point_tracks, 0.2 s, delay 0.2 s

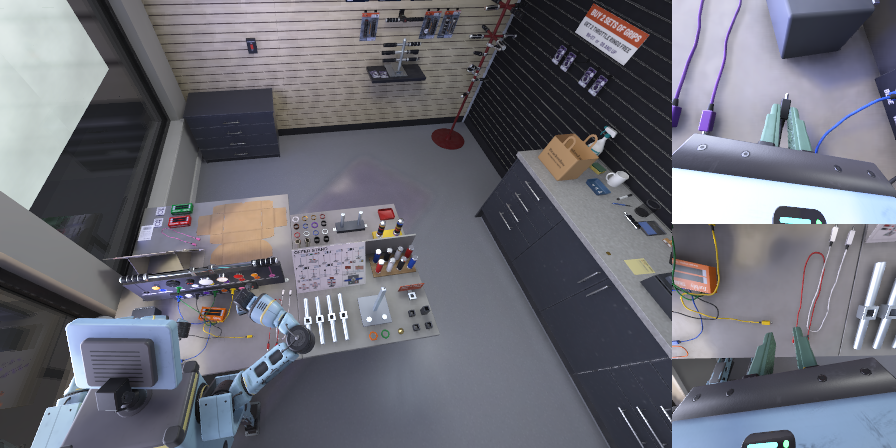R -405 429 1383, -7 51 86, 94 -26 23, 26. L -880 579 1521, -62 30 73, 26 -79 55, 12. Base. Camera 1642, 3 -57 -82
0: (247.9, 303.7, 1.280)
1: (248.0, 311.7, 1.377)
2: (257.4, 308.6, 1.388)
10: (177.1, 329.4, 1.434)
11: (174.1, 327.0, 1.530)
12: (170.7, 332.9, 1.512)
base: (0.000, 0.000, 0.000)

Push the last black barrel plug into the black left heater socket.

0: (247.9, 303.7, 1.280)
1: (248.1, 311.7, 1.377)
2: (257.4, 308.6, 1.388)
10: (163.2, 324.4, 1.364)
11: (162.4, 321.1, 1.464)
12: (159.5, 324.6, 1.453)
